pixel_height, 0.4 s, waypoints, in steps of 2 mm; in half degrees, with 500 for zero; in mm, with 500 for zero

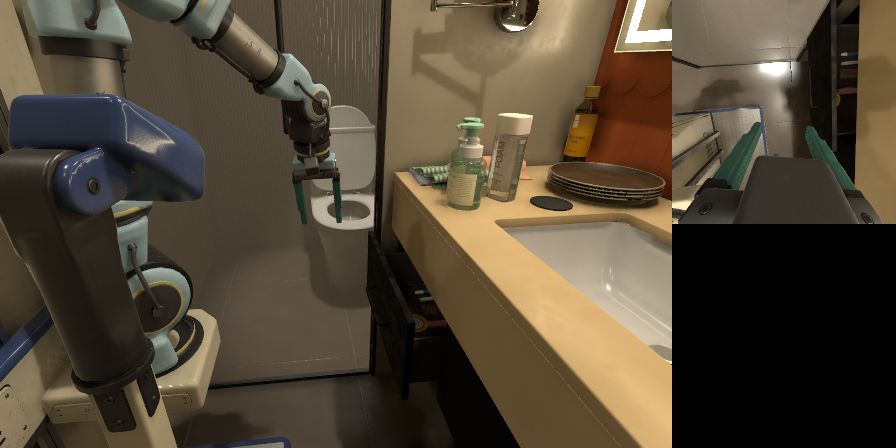R -36 304 697, 8 99 13, 100 -7 -7, 63. Camera 1117, -1 42 91, 100 1 0

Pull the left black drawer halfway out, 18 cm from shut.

R374254364506491496497
